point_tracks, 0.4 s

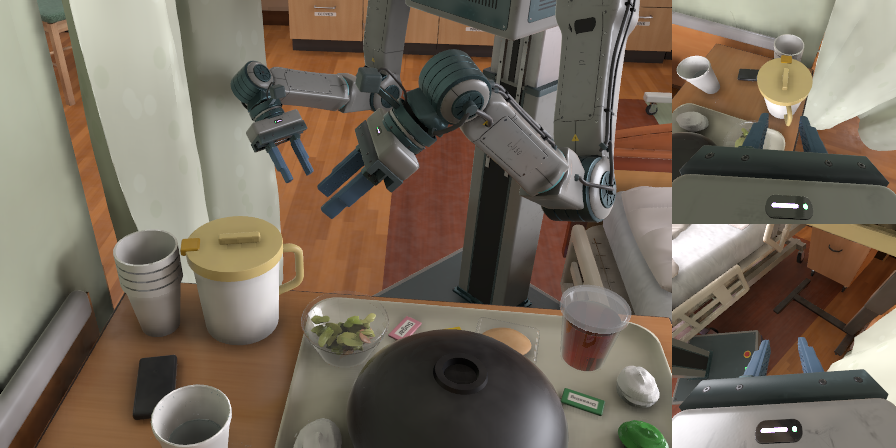R -78 -104 1384, 45 89 -9, -79 35 -51, 40. L -7 -36 890, -72 62 32, -10 -55 83, 44. Camera 1506, -1 -83 -56
0: (270.3, 119.4, 1.395)
1: (308.5, 166.8, 1.399)
2: (284.4, 176.0, 1.369)
10: (398.6, 134.7, 0.851)
11: (327.3, 183.2, 0.916)
12: (332.1, 208.8, 0.864)

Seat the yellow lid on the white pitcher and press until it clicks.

done
